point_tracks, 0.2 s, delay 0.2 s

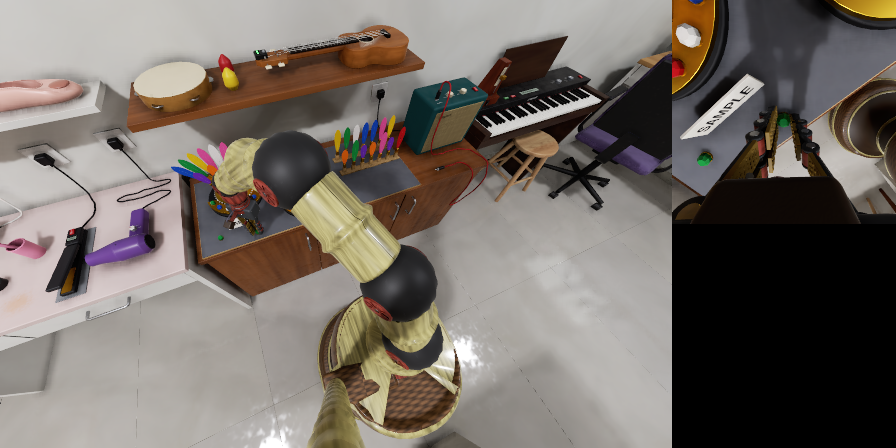R -314 22 888, 0 51 86, 97 22 -13, 17. Base. Camera 808, 0 -51 -86
0: (245.5, 211.7, 0.785)
1: (251.4, 227.5, 0.890)
2: (260.1, 229.6, 0.886)
base: (0.000, 0.000, 0.000)

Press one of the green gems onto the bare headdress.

0: (246.0, 202.5, 0.762)
1: (254.2, 220.4, 0.866)
2: (259.0, 221.5, 0.863)
